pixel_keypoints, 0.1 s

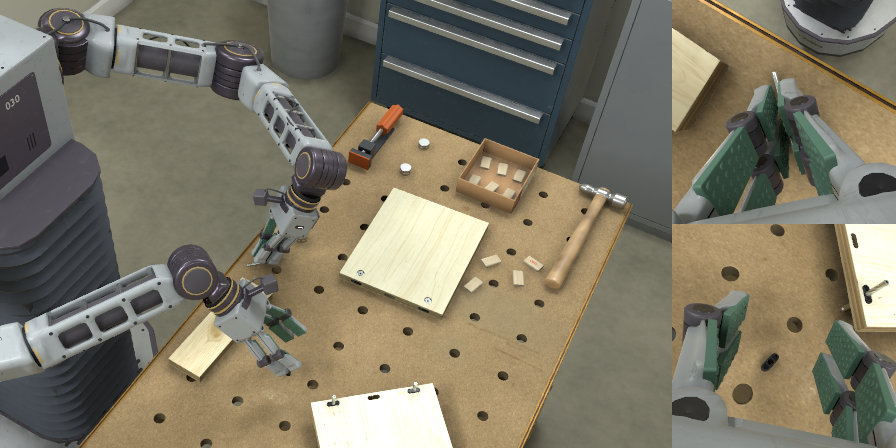R -84 216 1565, 64 60 48, -10 68 -72, 65. L -134 58 1767, -46 69 56, -30 -71 63, 5. Camera 1373, 5 -67 -74

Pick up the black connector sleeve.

R405632492450653499452711499 L458480501430539500432550502
